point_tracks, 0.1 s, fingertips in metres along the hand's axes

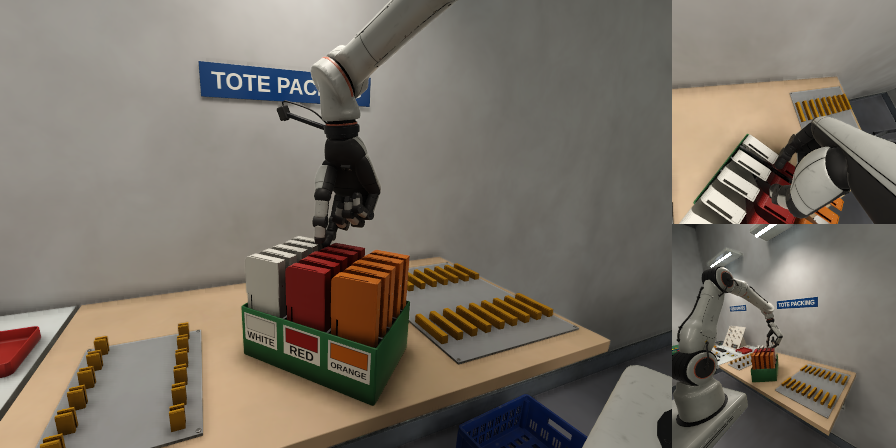R -19 25 657, -24 95 -19, 41 28 87, 11, tips 21 43 177, 31 89 178, 2 62 106, -14 58 94, -30 56 84. Base. Camera 395, 2 -97 -24
0: (339.7, 179.4, 0.680)
1: (322.0, 233.6, 0.643)
2: (328.9, 237.5, 0.670)
3 thumb: (0.021, 0.043, 0.177)
4 index: (0.031, 0.089, 0.178)
5 middle: (0.002, 0.062, 0.106)
6 ring: (-0.014, 0.058, 0.094)
7 little: (-0.030, 0.056, 0.084)
base: (0.000, 0.000, 0.000)

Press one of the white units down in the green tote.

0: (341.4, 179.1, 0.678)
1: (323.7, 233.5, 0.641)
2: (330.7, 237.4, 0.669)
4 index: (0.029, 0.090, 0.179)
5 middle: (0.001, 0.062, 0.106)
6 ring: (-0.014, 0.057, 0.094)
